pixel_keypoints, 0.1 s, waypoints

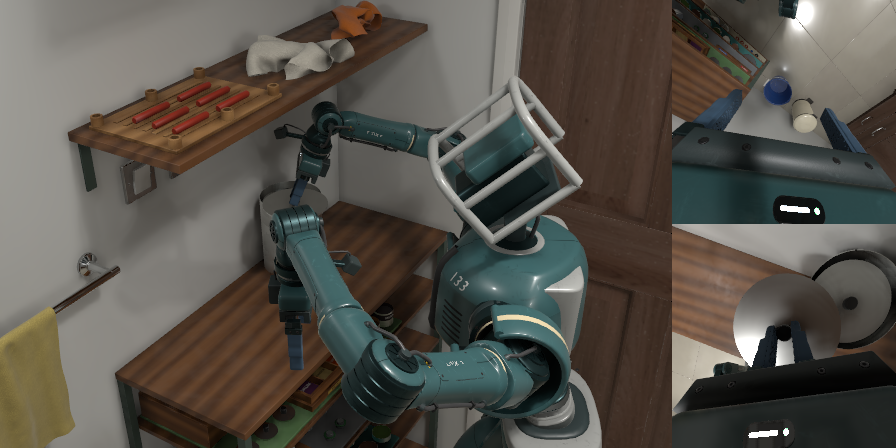R -94 -63 1955, -36 81 46, 0 -50 87, 20. L -57 185 1369, 2 86 50, -7 50 -86, 110. Base. Camera 1176, -2 -86 -50

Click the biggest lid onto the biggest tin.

R486375533468440540470435531 L461576500 B500500500
